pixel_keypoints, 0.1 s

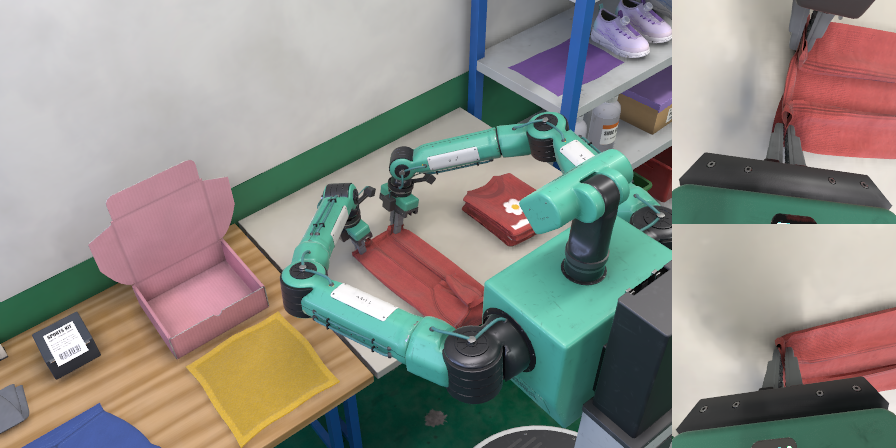R 166 10 2068, -5 81 58, 58 50 -65, 5. L 67 66 2024, 27 64 72, 57 50 -65, 4. Base. Camera 2243, -9 -72 -69

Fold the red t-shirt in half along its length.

R561447499555499498559503501 L511489500526536498519527501 B500500500
